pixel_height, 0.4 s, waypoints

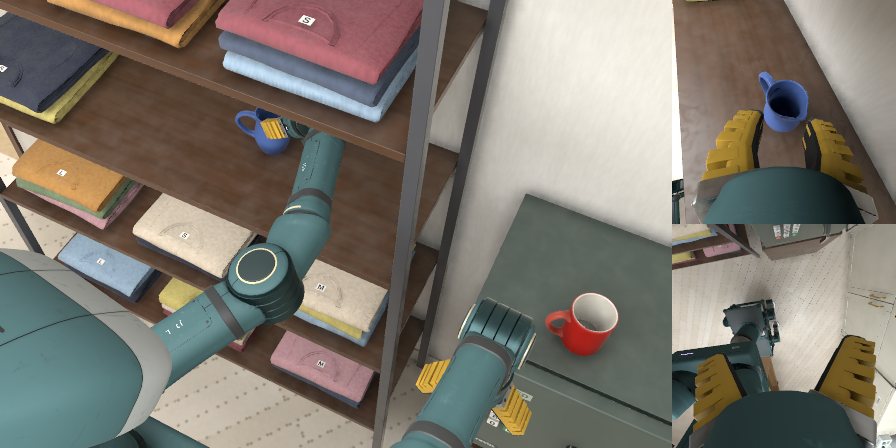R 179 955 386, 0 100 0, 89 0 -45, 87. L -99 1082 1015, -47 65 60, 79 1 61, 44. Camera 1208, 0 82 58, 100 0 0

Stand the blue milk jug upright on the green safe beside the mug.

R470403252 L258125122492555499489
